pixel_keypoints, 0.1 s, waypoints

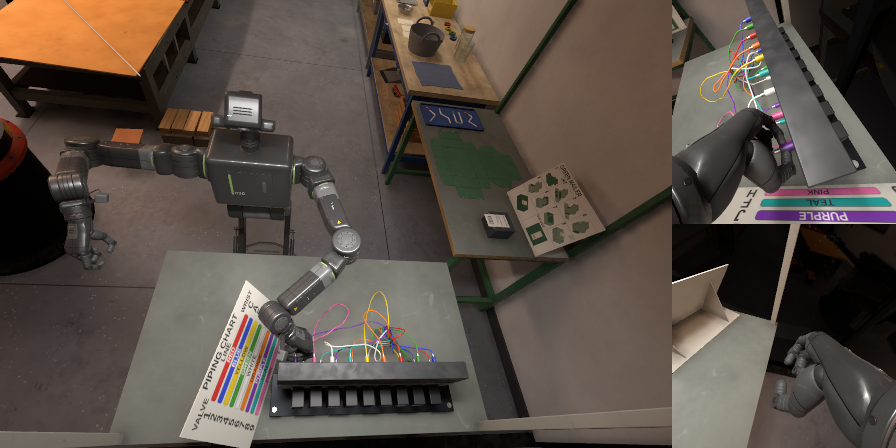R -668 102 904, 21 60 77, -14 80 -58, 15, tips 17 26 106, 17 68 108, 7 43 74, -10 40 66, -22 39 60. L -130 433 982, -31 79 53, -93 -12 -35, 2, tips 20 -34 106, 19 -56 108, 7 -46 63, -10 -43 56, -22 -42 51. Base. Camera 2057, 15 -56 -81

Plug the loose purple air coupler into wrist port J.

R238515501278541503269560497t500500500i500501500m500500499r500500499l500500500 L468666500457699502461699498t500499499i500502499m500501500r500501500l501501501 B500500500
